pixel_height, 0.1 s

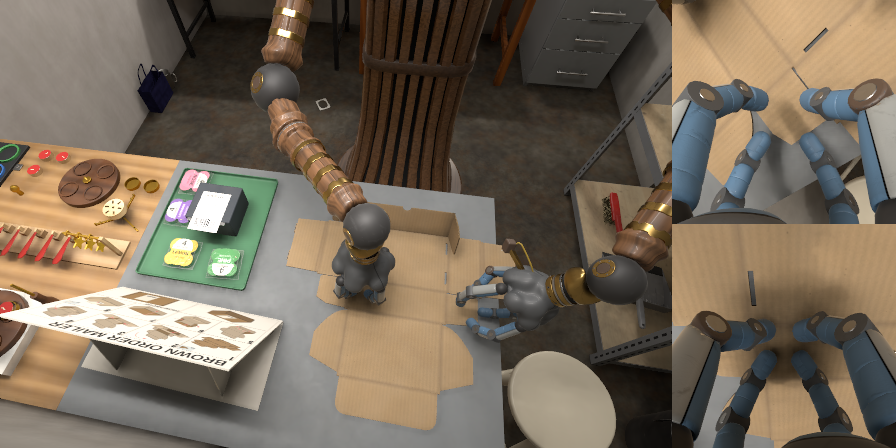R 31 842 320, -1 100 0, 57 1 -82, 31, tips 0 -25 179, 25 1 179, 0 25 179, -25 0 179. L 281 825 257, -59 80 10, 17 0 99, 50, tips 0 35 179, 35 0 179, 0 -35 179, -38 0 179. Base. Camera 862, -3 86 50, 100 4 0

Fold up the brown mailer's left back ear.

R361285006500500499501t500499500i500500501m499501501r498501502 L473305045503500515501t500500500i500500500m500500500r504499501 B500500500
